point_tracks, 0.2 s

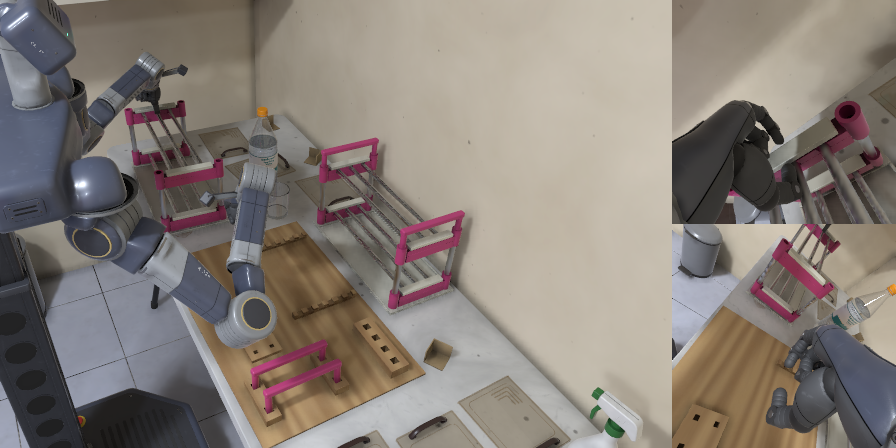R -239 13 1439, -6 79 61, -44 -57 69, 15, tips 17 25 106, 18 68 108, 6 43 74, -10 40 66, -22 39 59. L -596 -376 1963, -8 75 65, 44 61 -66, 15, tips 18 -25 107, 18 -67 108, 6 -45 62, -10 -43 56, -22 -42 51. Base. Camera 1868, 6 -79 -61
0: (233.3, 187.2, 1.366)
1: (238.1, 232.7, 1.427)
2: (233.2, 224.3, 1.452)
3: (0.017, 0.025, 0.106)
4: (0.018, 0.068, 0.108)
5: (0.006, 0.043, 0.074)
6: (-0.010, 0.040, 0.066)
7: (-0.022, 0.039, 0.059)
10: (148.8, 75.1, 1.884)
11: (154.8, 111.2, 1.951)
12: (152.2, 105.9, 1.974)
13: (0.018, -0.025, 0.107)
14: (0.018, -0.067, 0.108)
15: (0.006, -0.045, 0.062)
16: (-0.010, -0.043, 0.056)
17: (-0.022, -0.042, 0.051)
base: (0.000, 0.000, 0.000)

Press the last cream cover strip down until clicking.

3: (0.017, 0.025, 0.107)
7: (-0.021, 0.039, 0.059)
10: (148.4, 72.3, 1.880)
11: (154.4, 108.6, 1.946)
12: (151.8, 103.3, 1.970)
13: (0.017, -0.025, 0.107)
14: (0.017, -0.069, 0.108)
15: (0.006, -0.043, 0.069)
16: (-0.010, -0.041, 0.062)
17: (-0.022, -0.040, 0.056)
